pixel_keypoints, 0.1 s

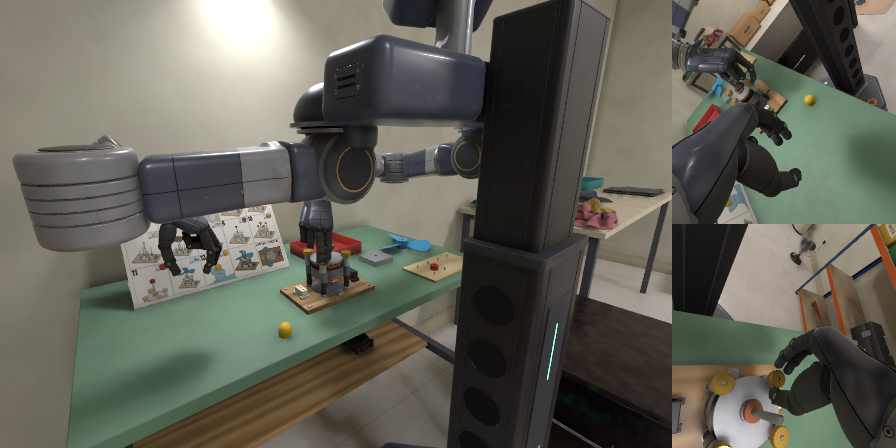R -32 72 760, -4 93 35, 8 36 -93, 25, tips 15 26 125, 24 66 126, 6 66 125, -10 40 62, -22 40 55. L -282 84 618, 1 97 26, -96 9 -27, 40, tips 15 -19 124, 24 -74 125, 7 -74 125, -10 -40 66, -22 -39 59. Base. Camera 388, -2 -97 -26

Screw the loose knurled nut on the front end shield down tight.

R489474508483541493490551510t500500500i500499500m500500500r500500502l501498503 L347473500t500500500i500500500m500500500r500500500l500500500
